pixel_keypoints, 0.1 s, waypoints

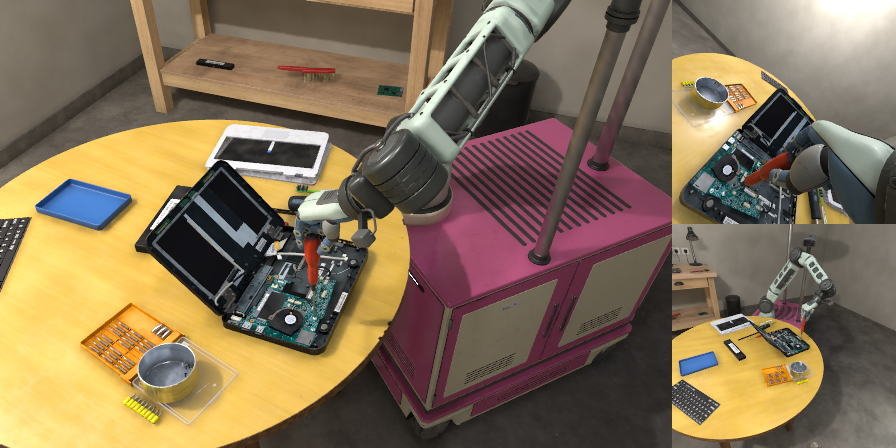R -28 34 842, -7 68 73, -90 -35 25, 3, tips 14 33 104, 16 62 108, 5 34 54, -8 32 49, -18 32 45. Camera 1523, 0 -75 -66

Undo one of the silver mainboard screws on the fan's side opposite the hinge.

R487441509486531508475528500t501512495i500486498r500500500l500500501
